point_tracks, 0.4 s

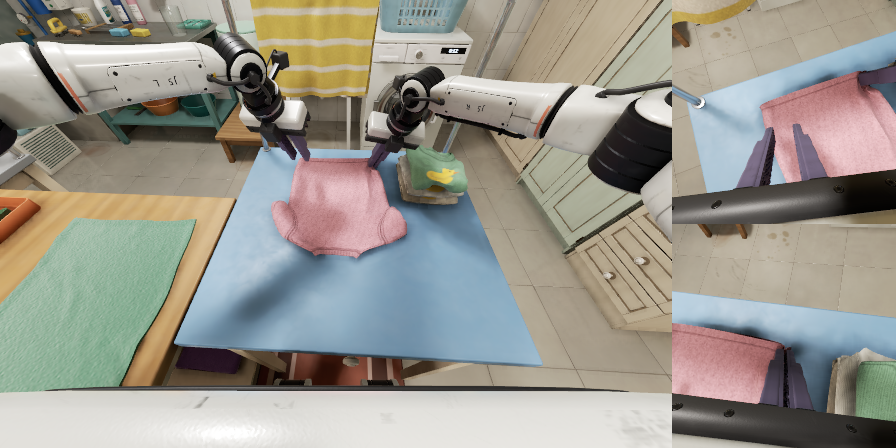R 110 -181 655, -18 24 95, 98 12 16, 3. L -95 -182 587, 19 23 95, 96 17 -23, 28. Base. Head 0 52. Camera 1228, 0 -61 -79
0: (389.9, 136.0, 0.541)
1: (369.0, 160.5, 0.653)
2: (376.4, 161.7, 0.657)
10: (278.8, 123.4, 0.473)
11: (307.0, 154.3, 0.581)
12: (290.4, 152.6, 0.593)
base: (0.000, 0.000, 0.000)
head: (0.001, 0.909)

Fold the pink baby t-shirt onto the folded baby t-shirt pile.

0: (389.9, 136.0, 0.541)
1: (369.5, 160.5, 0.653)
2: (376.0, 161.7, 0.657)
10: (285.3, 129.4, 0.444)
11: (317.5, 163.4, 0.545)
12: (300.3, 159.2, 0.563)
